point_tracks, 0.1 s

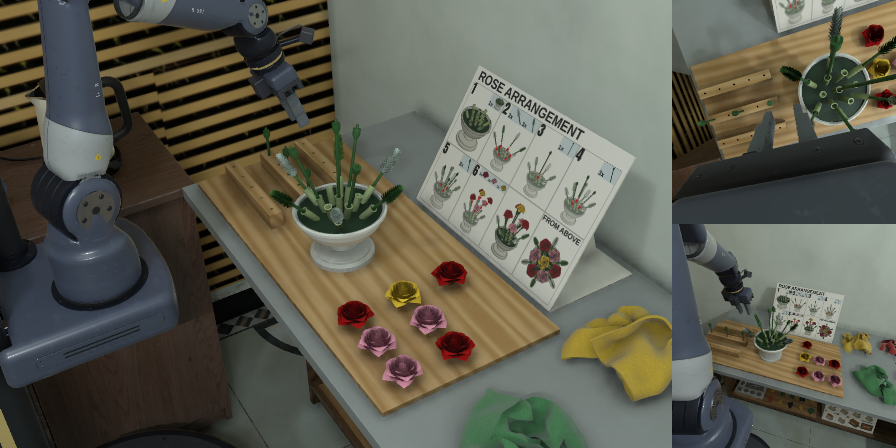R -71 -201 1603, 40 69 60, 46 42 -78, 29. Base. Camera 1841, -6 -81 -58
0: (268.2, 63.4, 1.531)
1: (291.1, 111.0, 1.623)
2: (302.5, 119.5, 1.584)
base: (0.000, 0.000, 0.000)

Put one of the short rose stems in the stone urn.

0: (278.6, 78.5, 1.575)
1: (295.1, 124.8, 1.669)
2: (306.6, 134.5, 1.632)
